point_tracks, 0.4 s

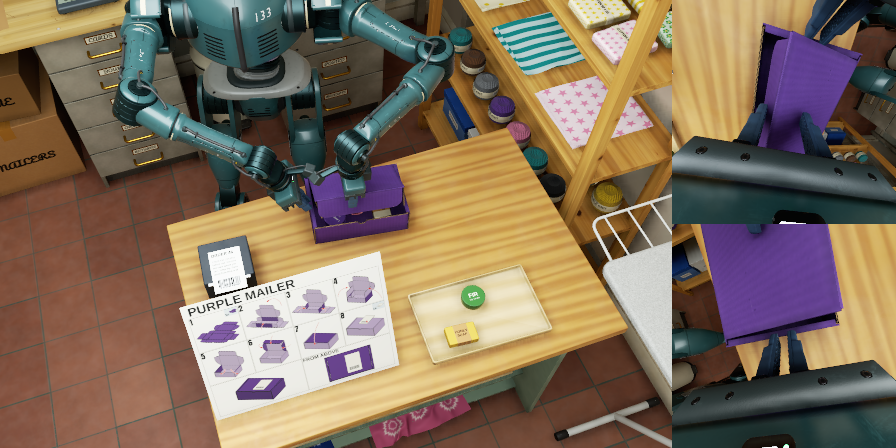R -75 -52 1795, 45 42 79, 18 82 -54, 12. L 34 -74 1740, 1 43 90, -18 -89 42, 46. Base. Camera 2442, -3 -54 -84
0: (279.7, 179.5, 1.700)
1: (303.7, 196.8, 1.803)
2: (305.7, 207.3, 1.786)
10: (350.1, 167.1, 1.631)
11: (346.9, 180.3, 1.754)
12: (352.0, 204.3, 1.726)
base: (0.000, 0.000, 0.000)

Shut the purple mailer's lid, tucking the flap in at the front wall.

0: (281.3, 182.2, 1.707)
1: (304.8, 199.4, 1.811)
2: (306.8, 209.9, 1.794)
10: (352.2, 176.5, 1.647)
11: (348.0, 184.4, 1.771)
12: (353.4, 210.8, 1.746)
